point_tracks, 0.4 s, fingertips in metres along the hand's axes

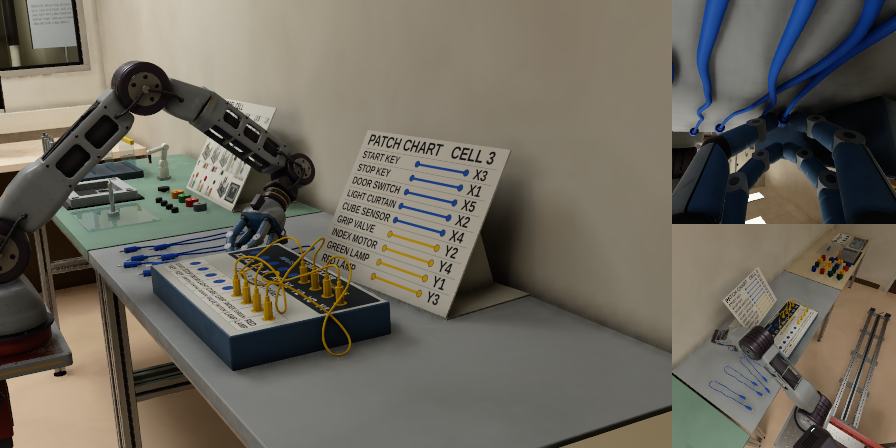R -197 71 1815, -40 73 -56, 85 6 -53, 8, tips 18 -12 146, 18 12 146, -18 4 148, -18 -7 147. Base. Camera 510, -6 -97 -23
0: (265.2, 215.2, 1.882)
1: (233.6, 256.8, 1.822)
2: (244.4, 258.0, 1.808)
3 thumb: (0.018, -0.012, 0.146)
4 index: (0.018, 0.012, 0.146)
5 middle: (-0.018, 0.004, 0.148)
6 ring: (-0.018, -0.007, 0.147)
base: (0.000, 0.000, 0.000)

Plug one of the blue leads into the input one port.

0: (259.2, 198.8, 1.862)
1: (233.1, 246.3, 1.813)
2: (240.6, 246.8, 1.802)
3 thumb: (0.018, -0.009, 0.145)
4 index: (0.018, 0.007, 0.144)
5 middle: (-0.018, -0.005, 0.144)
6 ring: (-0.018, 0.002, 0.145)
